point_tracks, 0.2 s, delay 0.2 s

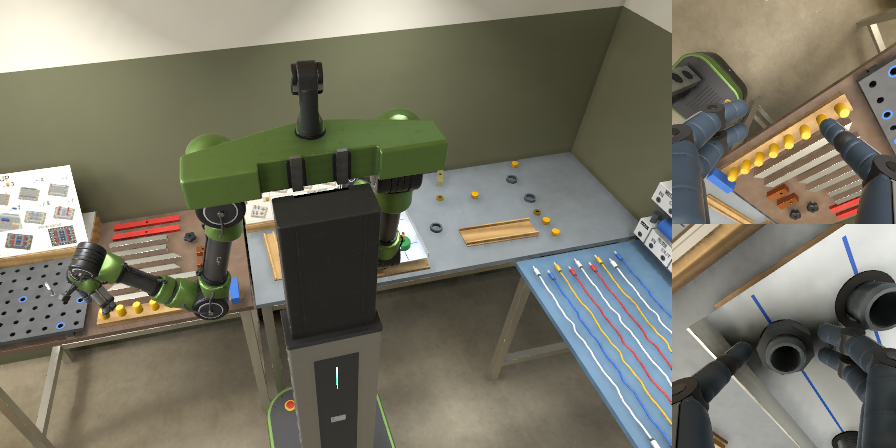R 23 -11 1992, 1 73 68, 98 14 -17, 59, tips 0 -38 146, 12 38 147, -12 38 147. L -691 234 1474, 2 74 68, -87 -32 37, 64, tips 0 41 145, 12 -40 146, -12 -40 146. Base. Camera 1423, -2 -73 -68
0: (340.5, 196.8, 1.910)
1: (330.9, 218.8, 1.999)
2: (350.6, 221.5, 1.986)
3: (0.000, -0.038, 0.146)
4: (0.012, 0.038, 0.147)
5: (-0.012, 0.038, 0.147)
10: (82.2, 276.0, 1.392)
11: (86.9, 298.1, 1.489)
12: (107.1, 309.0, 1.458)
13: (0.000, 0.041, 0.145)
14: (0.012, -0.040, 0.146)
15: (-0.012, -0.040, 0.146)
base: (0.000, 0.000, 0.000)

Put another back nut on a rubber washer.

0: (340.2, 197.0, 1.910)
1: (332.6, 219.4, 1.997)
2: (348.7, 221.6, 1.986)
3: (0.000, -0.031, 0.146)
4: (0.012, 0.029, 0.147)
5: (-0.012, 0.029, 0.147)
10: (82.1, 276.0, 1.392)
11: (86.8, 298.1, 1.489)
12: (107.1, 309.0, 1.458)
14: (0.012, -0.040, 0.147)
